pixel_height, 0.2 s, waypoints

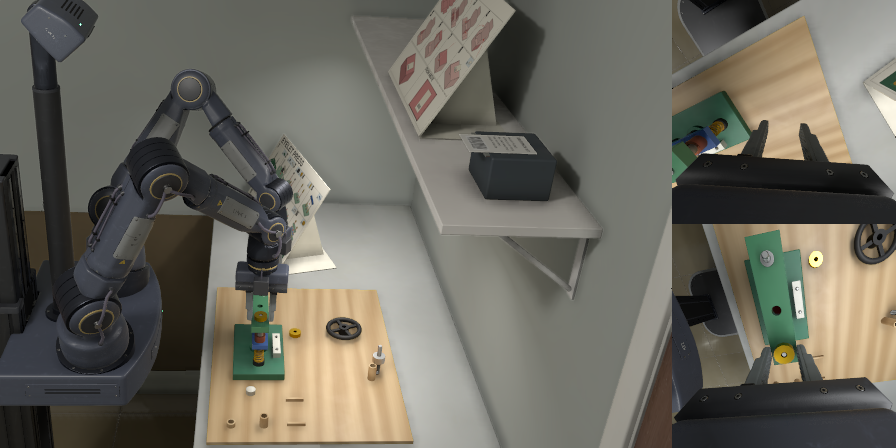R -88 1027 1501, 0 100 0, 100 0 1, 36. L -81 1080 1753, 0 100 0, 42 0 91, 44. Base. Camera 1190, 4 47 88, 100 -8 0

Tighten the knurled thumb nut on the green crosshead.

R260313164500514500505 L270274111 B500500500
